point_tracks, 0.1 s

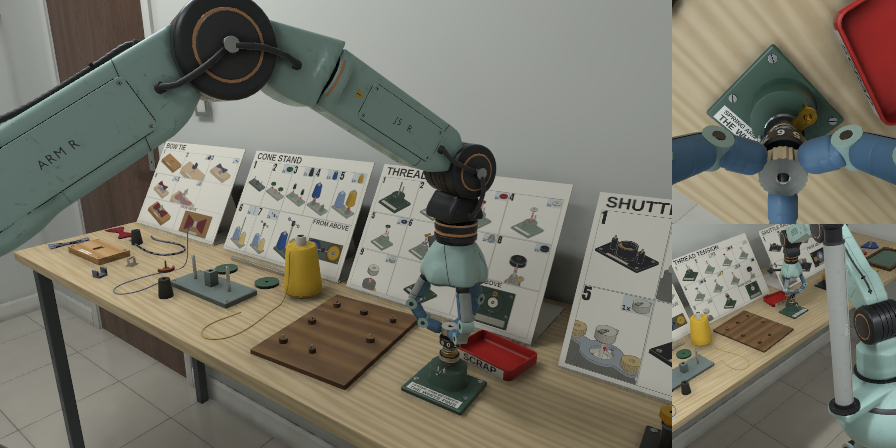R 172 166 741, 2 96 27, 92 9 -38, 22, tips 0 -19 132, 16 8 132, -16 9 132. Camera 459, -2 -96 -28
0: (453.3, 258.1, 0.709)
1: (435.7, 330.9, 0.749)
2: (463.5, 335.8, 0.734)
3: (0.000, -0.019, 0.132)
4: (0.016, 0.008, 0.132)
5: (-0.016, 0.009, 0.132)

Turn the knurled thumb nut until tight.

0: (452.6, 258.0, 0.709)
1: (442.4, 329.7, 0.753)
2: (456.2, 336.4, 0.732)
3: (0.000, -0.016, 0.130)
4: (0.010, 0.005, 0.128)
5: (-0.009, 0.005, 0.128)
